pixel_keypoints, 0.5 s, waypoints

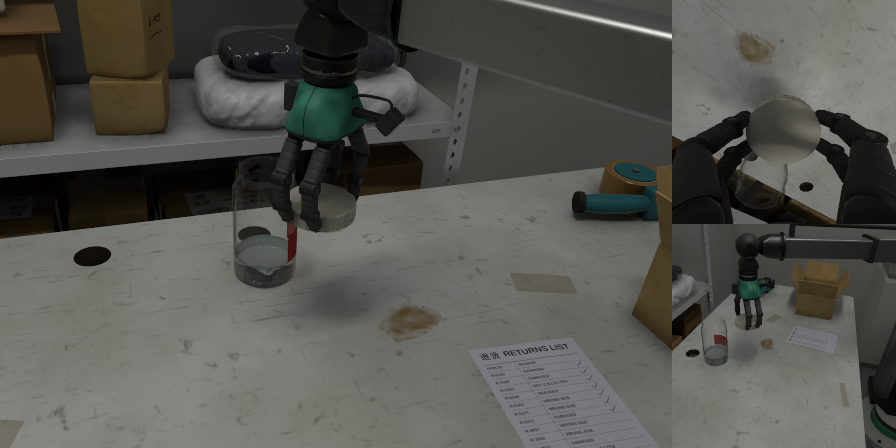R -18 -27 759, -7 85 52, -51 42 -75, 68, tips 19 -42 146, 18 41 146, -18 42 146, -18 -44 146. Camera 1299, 6 -85 -52

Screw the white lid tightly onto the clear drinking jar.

R491293483501423478469458493t499528494i500457486m500458487r500545487
